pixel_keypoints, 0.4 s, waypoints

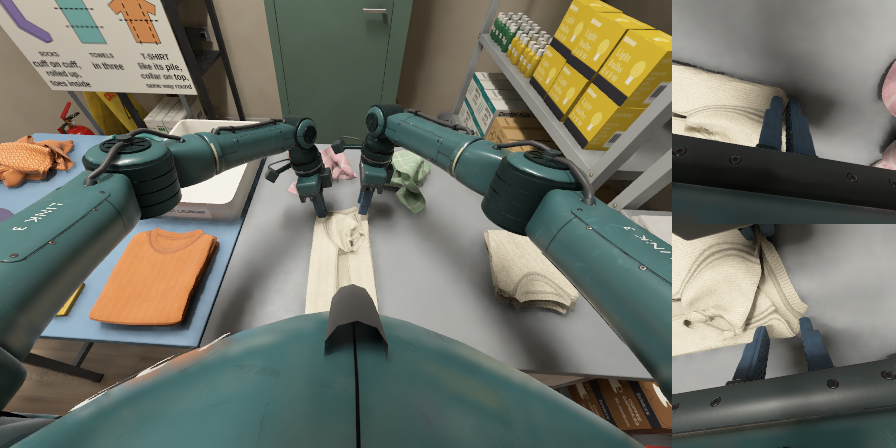R 66 -49 674, -15 74 66, 3 -66 75, 34. L -36 -33 688, 20 73 66, 7 -68 73, 6. Base. Head 3 51. Camera 1351, 0 -63 -78

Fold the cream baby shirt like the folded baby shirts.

R537400503527481481525453516 L472420503485473507484486499 B500500500
